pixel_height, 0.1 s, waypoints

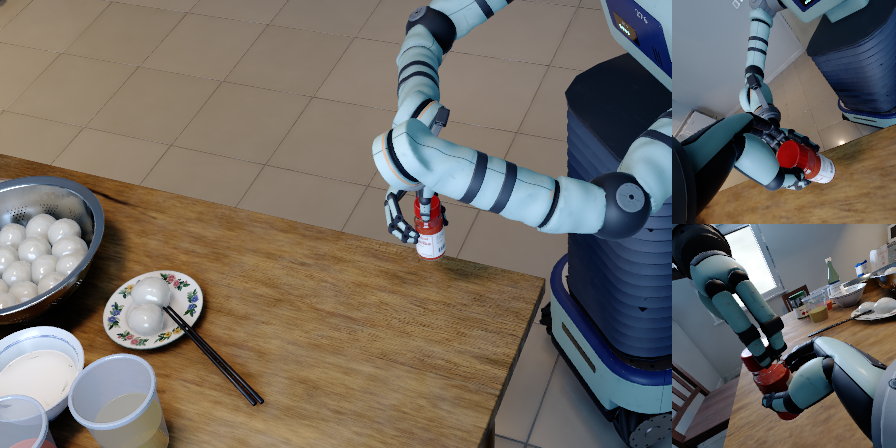R -11 1073 1070, 45 34 -83, -88 0 -48, 36, tips 12 14 105, 17 62 105, 3 63 105. L -8 1024 1068, -1 100 -3, -5 -3 -100, 32, tips 12 -16 104, 18 -62 105, 4 -61 105. Camera 1188, -10 70 71, 99 14 0

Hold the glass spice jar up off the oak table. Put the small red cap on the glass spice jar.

R426226115500500500485t504524494i500484496m500490497 L425204163501495500507t500505500i500495500m500495500
